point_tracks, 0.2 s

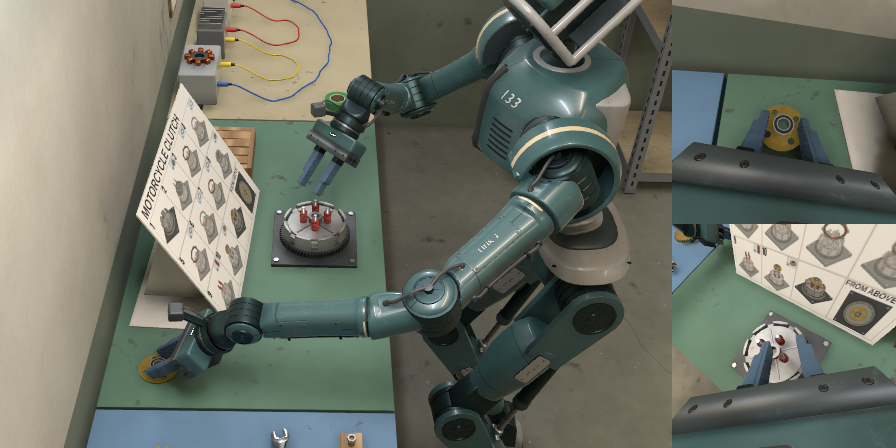R -49 -79 1858, -52 85 8, -69 -47 55, 34. L -304 236 1614, -76 39 52, 21 -61 76, 40. Base. Camera 1236, 3 -77 -63
0: (341.8, 131.7, 1.848)
1: (319.4, 189.6, 1.843)
2: (301.3, 177.4, 1.872)
10: (206.8, 337.5, 1.551)
11: (165.1, 347.6, 1.637)
12: (152.7, 372.9, 1.591)
base: (0.000, 0.000, 0.000)

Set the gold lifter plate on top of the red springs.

0: (351.4, 118.3, 1.877)
1: (330.4, 177.2, 1.865)
2: (305.9, 158.7, 1.913)
10: (206.3, 338.1, 1.554)
11: (162.3, 352.8, 1.631)
12: (154.5, 369.2, 1.601)
